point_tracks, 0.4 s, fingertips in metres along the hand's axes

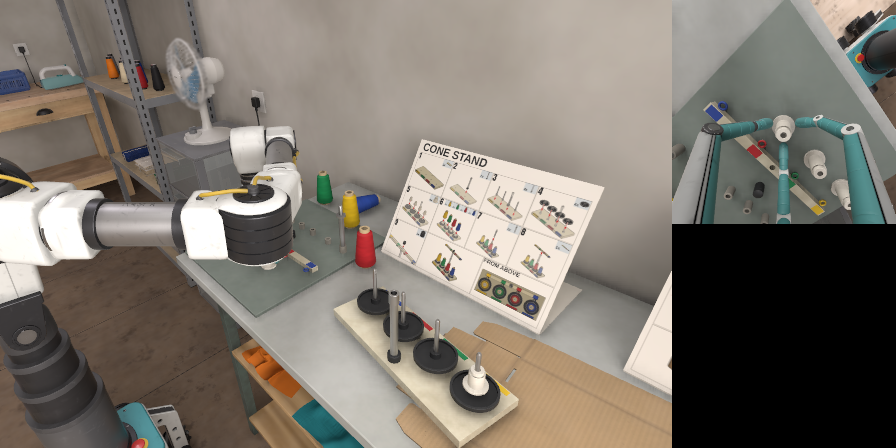R -171 81 1069, 6 86 50, -87 -21 45, 39, tips 0 -26 199, 23 13 199, -23 13 199. Base. Camera 630, -6 -86 -50
0: (259.1, 213.5, 1.009)
1: (275.8, 258.5, 1.056)
2: (256.9, 252.8, 1.082)
3 thumb: (0.000, -0.026, 0.199)
4 index: (0.023, 0.013, 0.199)
5 middle: (-0.023, 0.013, 0.199)
base: (0.000, 0.000, 0.000)

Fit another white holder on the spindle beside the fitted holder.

0: (259.1, 213.5, 1.009)
1: (273.6, 257.8, 1.058)
2: (258.9, 253.4, 1.079)
3 thumb: (0.000, -0.018, 0.198)
4 index: (0.014, 0.008, 0.198)
5 middle: (-0.013, 0.008, 0.198)
